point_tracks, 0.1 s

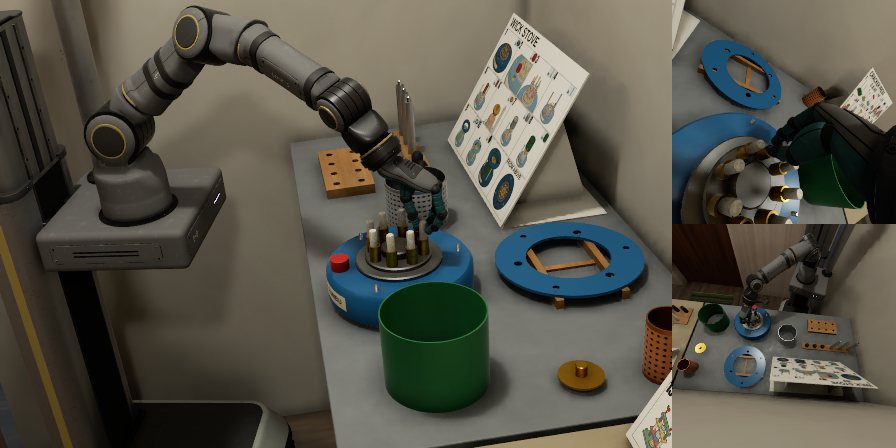R 131 0 1296, 11 88 47, 88 13 -45, 4, tips 12 31 105, 19 44 105, 6 51 106. Base. Camera 734, -10 -88 -46
0: (417.0, 150.1, 1.240)
1: (414.6, 221.7, 1.301)
2: (429.0, 223.7, 1.291)
3: (0.012, 0.031, 0.105)
4: (0.019, 0.044, 0.105)
5: (0.006, 0.051, 0.106)
base: (0.000, 0.000, 0.000)

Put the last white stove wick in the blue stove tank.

0: (416.8, 151.8, 1.240)
1: (413.4, 223.1, 1.302)
2: (429.9, 225.5, 1.290)
3: (0.012, 0.029, 0.105)
4: (0.019, 0.047, 0.105)
5: (0.006, 0.053, 0.106)
